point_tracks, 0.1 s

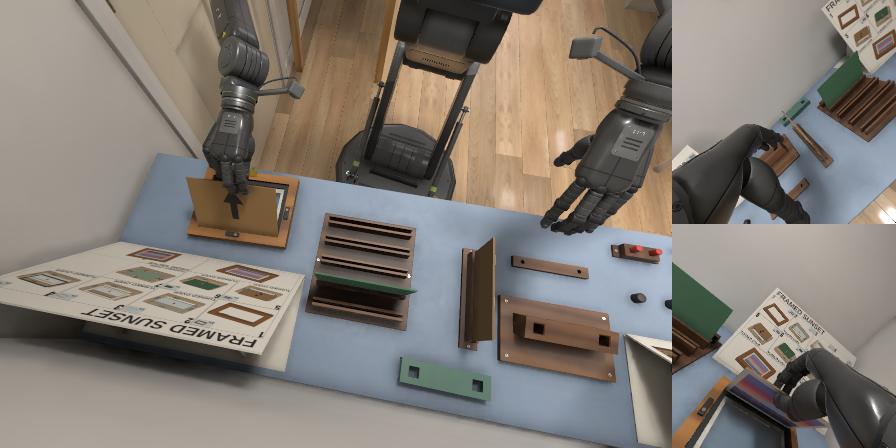R -185 -75 625, -10 76 65, -13 64 -76, 2, tips 16 39 124, 24 56 125, 6 56 125, -10 43 56, -22 42 51. L 350 -52 506, -1 35 94, 35 -88 33, 96, tips 15 12 123, 21 -106 124, 4 -106 125, -13 -107 122, -28 -104 102. Base. Camera 1446, 1 -35 -94
0: (234.1, 126.7, 0.547)
1: (242.6, 181.8, 0.633)
2: (238.6, 187.9, 0.616)
3: (0.016, 0.039, 0.124)
4: (0.024, 0.056, 0.125)
5: (0.006, 0.056, 0.125)
6: (-0.010, 0.043, 0.056)
7: (-0.022, 0.042, 0.051)
10: (619.1, 146.9, 0.394)
11: (559.8, 160.4, 0.525)
12: (550.6, 222.0, 0.487)
13: (0.015, 0.012, 0.123)
14: (0.021, -0.106, 0.124)
15: (0.004, -0.106, 0.125)
16: (-0.013, -0.107, 0.122)
17: (-0.028, -0.104, 0.102)
base: (0.000, 0.000, 0.000)

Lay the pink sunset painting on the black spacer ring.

0: (235.5, 124.3, 0.551)
1: (244.0, 178.8, 0.639)
2: (239.4, 185.9, 0.619)
3: (0.016, 0.038, 0.124)
4: (0.024, 0.057, 0.125)
5: (0.006, 0.057, 0.125)
7: (-0.021, 0.041, 0.051)
10: (619.1, 146.9, 0.393)
11: (559.9, 160.5, 0.525)
12: (550.6, 222.0, 0.487)
